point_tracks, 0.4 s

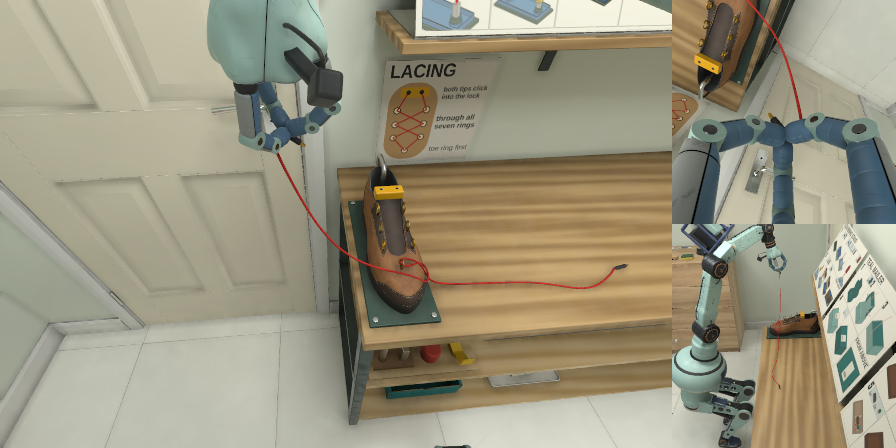R -54 -100 334, 1 47 88, -100 5 -1, 2, tips 0 -7 131, 8 4 133, -9 4 133. Base. Head -5 46. Camera 1305, 0 -70 -72
0: (262.8, 17.7, 0.228)
1: (296.4, 133.0, 0.334)
2: (277.1, 133.8, 0.333)
3: (0.000, -0.007, 0.131)
4: (0.008, 0.004, 0.133)
5: (-0.009, 0.004, 0.133)
base: (0.000, 0.000, 0.000)
head: (-0.082, 0.799)

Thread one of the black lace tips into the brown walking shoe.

0: (263.1, 133.8, 0.303)
1: (299.0, 200.7, 0.404)
2: (284.6, 203.5, 0.405)
4: (0.005, 0.003, 0.130)
5: (-0.005, 0.003, 0.130)
head: (-0.085, 0.799)
